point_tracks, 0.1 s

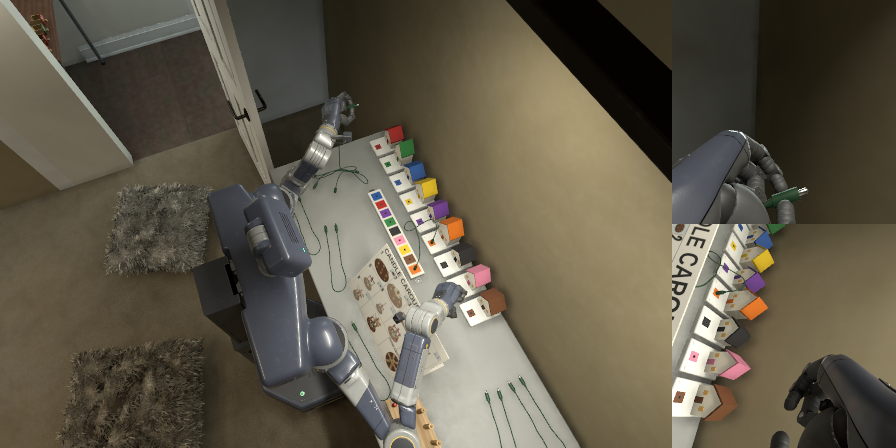R 361 239 1270, 66 42 62, 14 -88 44, 12, tips 17 28 106, 17 66 108, 6 44 74, -10 40 66, -21 39 60. L 54 -383 1376, 63 -35 69, 28 94 21, 1, tips 17 -35 106, 19 -56 108, 6 -45 63, -10 -43 56, -22 -42 51. Base. Camera 1607, -3 -45 -89
0: (434.8, 289.9, 1.196)
1: (455.4, 307.9, 1.263)
2: (455.6, 297.7, 1.277)
3: (0.017, 0.028, 0.106)
4: (0.017, 0.066, 0.108)
5: (0.006, 0.044, 0.074)
6: (-0.010, 0.040, 0.066)
7: (-0.021, 0.039, 0.060)
10: (327.8, 110.8, 1.292)
11: (352.5, 108.0, 1.378)
12: (350.8, 101.7, 1.373)
13: (0.017, -0.035, 0.106)
14: (0.019, -0.056, 0.108)
15: (0.006, -0.045, 0.063)
16: (-0.010, -0.043, 0.056)
17: (-0.022, -0.042, 0.051)
base: (0.000, 0.000, 0.000)

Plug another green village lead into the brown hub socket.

0: (434.8, 290.1, 1.195)
1: (455.4, 308.0, 1.263)
2: (455.5, 297.8, 1.277)
10: (327.1, 101.9, 1.240)
11: (354.5, 98.0, 1.320)
12: (352.8, 91.6, 1.315)
13: (0.018, -0.045, 0.101)
14: (0.021, -0.046, 0.102)
15: (0.006, -0.045, 0.064)
16: (-0.011, -0.043, 0.055)
17: (-0.021, -0.041, 0.051)
